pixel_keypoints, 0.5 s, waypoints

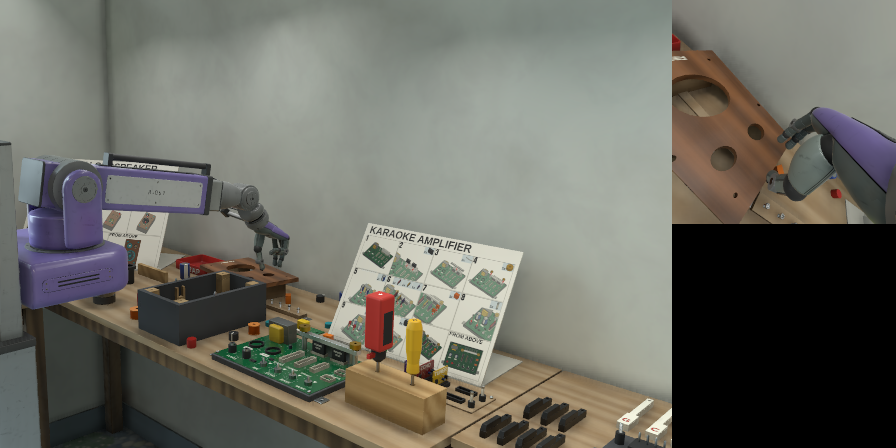R -183 110 2079, -1 98 18, 65 -13 75, 42, tips 15 19 122, 24 76 123, 6 76 123, -8 32 78, -19 32 71. Base. Camera 646, 3 -98 -21

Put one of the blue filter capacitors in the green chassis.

R390483540391548536389540544t500500500i500501500m500500500r500500500l500500500 B500500500
